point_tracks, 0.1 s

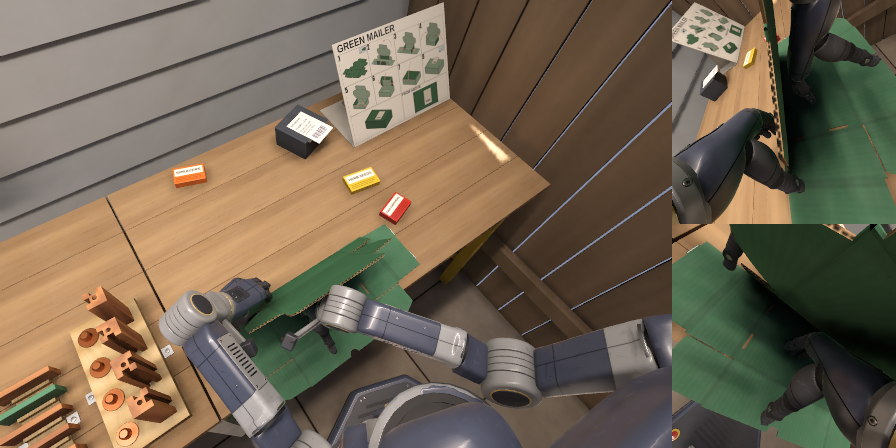R -40 238 857, 11 71 70, -56 -53 63, 96, tips 15 -12 123, 21 106 124, 4 106 125, -13 107 122, -28 104 102. L -186 201 837, -12 55 83, -57 64 -51, 85, tips 15 3 125, 18 -98 125, 4 -96 125, -12 -96 122, -28 -97 106. Base. Camera 896, 7 -51 -86
0: (309.0, 298.0, 0.774)
1: (331.5, 347.5, 0.820)
2: (304.3, 311.0, 0.894)
3: (0.015, -0.012, 0.123)
4: (0.021, 0.106, 0.124)
5: (0.004, 0.106, 0.125)
6: (-0.013, 0.107, 0.122)
7: (-0.028, 0.104, 0.102)
10: (246.8, 292.3, 0.738)
11: (233.6, 332.7, 0.810)
12: (266.4, 296.4, 0.864)
13: (0.015, 0.003, 0.125)
14: (0.018, -0.098, 0.125)
15: (0.004, -0.096, 0.125)
16: (-0.012, -0.096, 0.122)
17: (-0.028, -0.097, 0.106)
base: (0.000, 0.000, 0.000)

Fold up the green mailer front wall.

0: (309.0, 298.0, 0.784)
1: (332.2, 347.6, 0.827)
2: (305.2, 312.2, 0.903)
5: (0.005, 0.125, 0.120)
10: (247.5, 292.8, 0.742)
11: (234.5, 333.0, 0.814)
12: (266.7, 298.2, 0.867)
13: (0.015, 0.002, 0.125)
14: (0.021, -0.095, 0.125)
17: (-0.028, -0.097, 0.107)
